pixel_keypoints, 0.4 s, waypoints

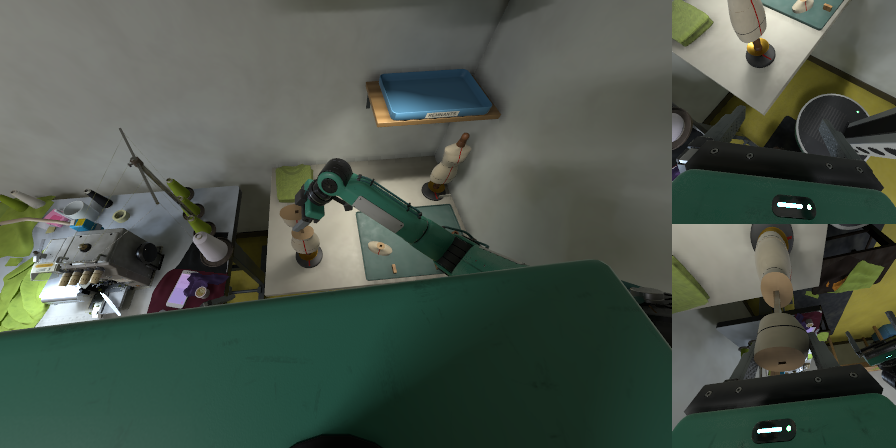R -119 -21 697, -56 45 70, 9 87 -48, 68. L -285 270 665, 50 -3 87, 53 80 -27, 110. Base. Camera 915, -1 -49 -87

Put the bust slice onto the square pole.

R482474573463486559463517569 L360664500 B500499500
